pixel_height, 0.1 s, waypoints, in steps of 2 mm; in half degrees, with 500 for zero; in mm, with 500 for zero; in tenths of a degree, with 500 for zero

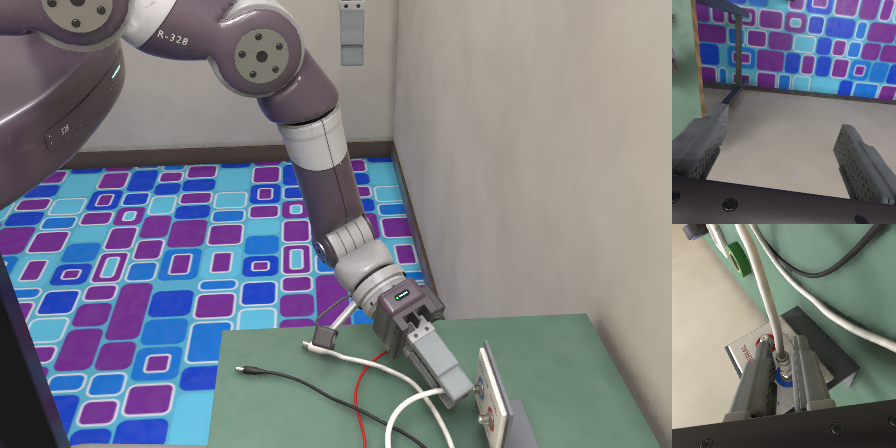R 122 551 500, 54 39 -75, -3 89 45, 19. L 18 292 884, 0 100 0, 2 0 100, 94. Base. Camera 1410, -1 55 83, 100 1 0

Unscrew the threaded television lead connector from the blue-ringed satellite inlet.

R456389430556500502500 L351042559500500500500 B500500500
